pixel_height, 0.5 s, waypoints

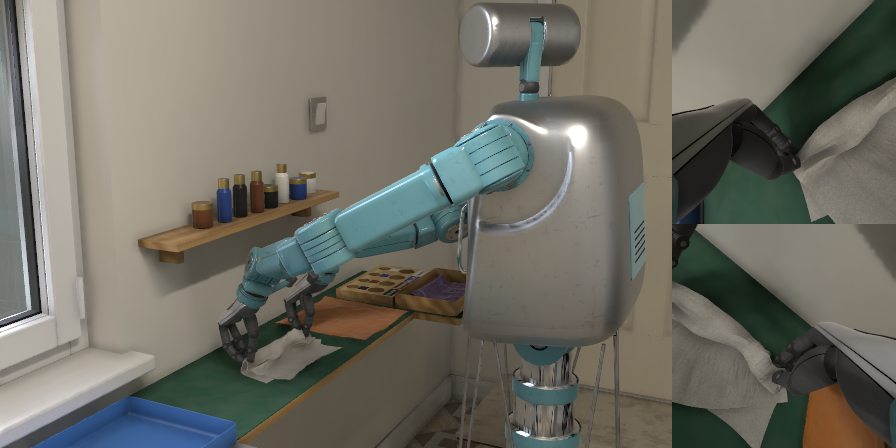R -76 641 1792, 13 99 -9, -79 16 59, 0, tips 15 43 123, 25 52 125, 5 53 124. L -200 642 1642, 15 98 -9, 87 -17 -46, 0, tips 15 -30 124, 20 -43 123, 5 -45 125. Base. Camera 678, 0 21 98, 100 1 0

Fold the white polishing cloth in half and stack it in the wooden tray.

R294328036496486494500t503521490i494483492m500493496 L242355036t501491498i499502499m500501499 B500500500
